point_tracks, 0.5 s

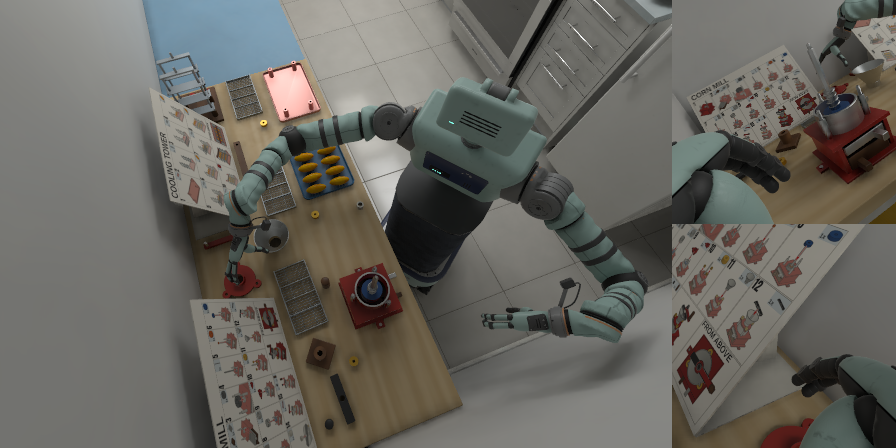R -241 124 972, 36 61 71, -65 71 -28, 81, tips 13 -21 98, 18 99 98, 3 100 99. L 400 223 833, -29 10 95, 94 -18 31, 63, tips 12 -2 105, 18 -77 106, 3 -77 105. Base. Camera 1047, -3 -39 -92
0: (227.1, 242.3, 0.888)
1: (263.8, 253.3, 0.987)
2: (238.7, 279.2, 0.958)
3: (0.013, -0.021, 0.098)
4: (0.018, 0.099, 0.098)
5: (0.003, 0.100, 0.099)
10: (539.3, 321.8, 0.719)
11: (510.2, 309.0, 0.845)
12: (483.7, 317.7, 0.820)
13: (0.012, -0.002, 0.105)
14: (0.018, -0.077, 0.106)
15: (0.003, -0.077, 0.105)
base: (0.000, 0.000, 0.000)

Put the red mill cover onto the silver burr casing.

0: (213.3, 240.1, 0.923)
1: (248.6, 255.3, 1.019)
2: (219.2, 274.5, 0.998)
4: (0.017, 0.099, 0.098)
14: (0.018, -0.078, 0.105)
